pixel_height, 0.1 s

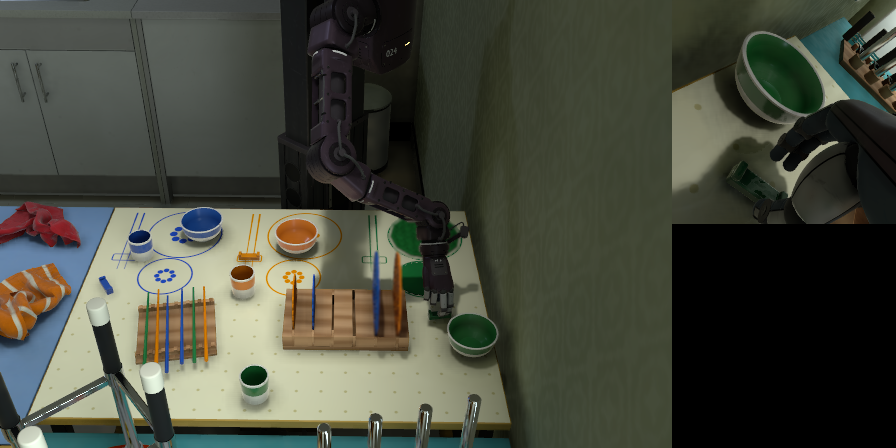R 242 1138 1194, 0 100 0, 14 0 -99, 32, tips 12 17 105, 20 61 106, 5 62 106, -8 34 55, -18 33 50. Base. Camera 1177, 0 61 79, 100 -1 0

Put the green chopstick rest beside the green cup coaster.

R439309020500501500501t500500500i500500500m500500500r500501499l500500500
